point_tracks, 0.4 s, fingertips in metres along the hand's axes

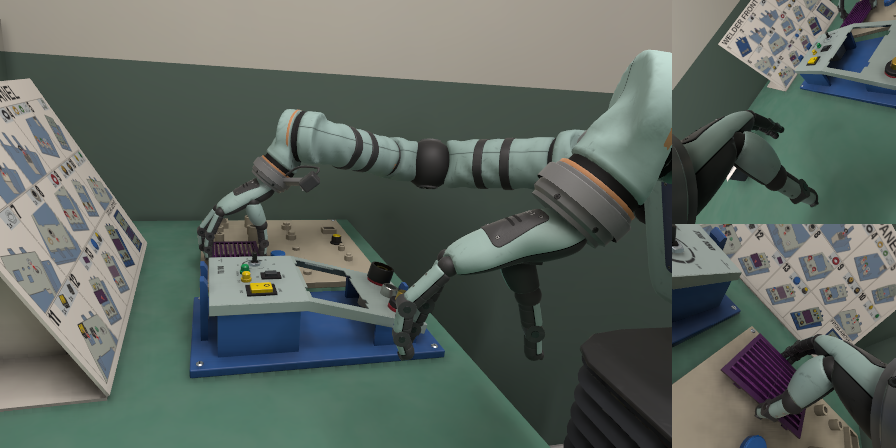R -153 42 757, -7 95 29, -97 1 -25, 68, tips 13 0 105, 20 80 105, 6 81 106. L 101 91 376, -7 95 30, 100 7 1, 81, tips 13 10 103, 17 -88 105, 3 -88 105. Base. Camera 294, 7 -95 -29
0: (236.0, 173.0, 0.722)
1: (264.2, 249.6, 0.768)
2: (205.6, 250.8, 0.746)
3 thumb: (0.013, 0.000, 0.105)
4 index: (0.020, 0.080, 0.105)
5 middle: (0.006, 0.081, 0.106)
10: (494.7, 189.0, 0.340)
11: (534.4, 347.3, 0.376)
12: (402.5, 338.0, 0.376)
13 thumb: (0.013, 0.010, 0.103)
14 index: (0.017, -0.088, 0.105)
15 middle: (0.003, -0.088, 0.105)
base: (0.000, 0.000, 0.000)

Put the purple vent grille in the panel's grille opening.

0: (235.9, 167.8, 0.720)
1: (256.8, 244.9, 0.763)
2: (213.2, 245.8, 0.747)
3 thumb: (0.013, 0.021, 0.104)
4 index: (0.019, 0.069, 0.106)
5 middle: (0.005, 0.071, 0.106)
10: (494.5, 189.1, 0.341)
11: (534.2, 347.3, 0.376)
12: (402.4, 337.9, 0.376)
